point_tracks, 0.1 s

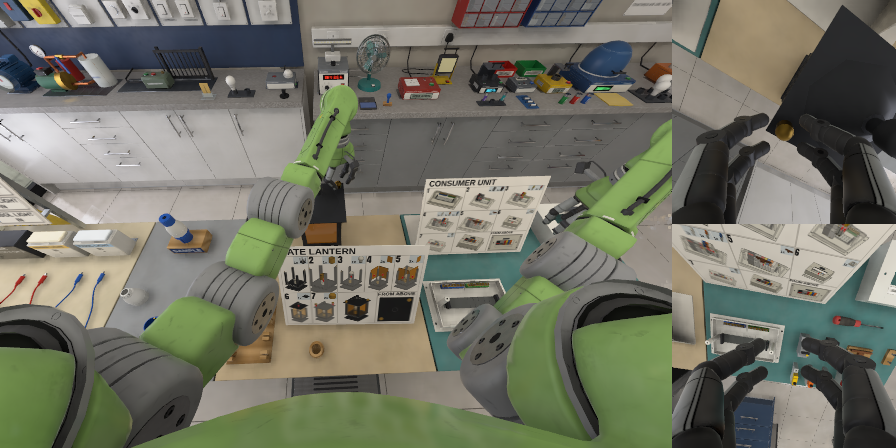R 589 -1 581, 0 55 83, 97 -19 13, 39, tips 18 -27 147, 18 28 146, -18 28 146, -18 -28 146. L 9 -146 751, 1 56 83, -85 44 -29, 33, tips 18 24 146, 18 -25 147, -18 -24 147, -18 24 146. Base. Head -2 56. Camera 799, 0 -55 -83
0: (609.5, 191.9, 0.481)
1: (552.4, 225.0, 0.577)
2: (571.6, 220.7, 0.585)
3: (0.018, -0.027, 0.147)
4: (0.018, 0.028, 0.146)
5: (-0.018, 0.028, 0.146)
6: (-0.018, -0.028, 0.146)
10: (337.5, 149.7, 0.652)
11: (330.9, 182.6, 0.743)
12: (344.2, 176.5, 0.759)
13: (0.018, 0.024, 0.146)
14: (0.018, -0.025, 0.147)
15: (-0.018, -0.024, 0.147)
16: (-0.018, 0.024, 0.146)
base: (0.000, 0.000, 0.000)
head: (-0.042, 0.980)

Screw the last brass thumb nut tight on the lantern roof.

0: (609.3, 192.1, 0.481)
1: (552.2, 225.1, 0.577)
2: (571.5, 220.8, 0.585)
5: (-0.018, 0.027, 0.146)
6: (-0.018, -0.027, 0.146)
10: (337.7, 149.5, 0.651)
11: (335.0, 184.7, 0.737)
12: (342.4, 174.6, 0.763)
14: (0.018, -0.025, 0.146)
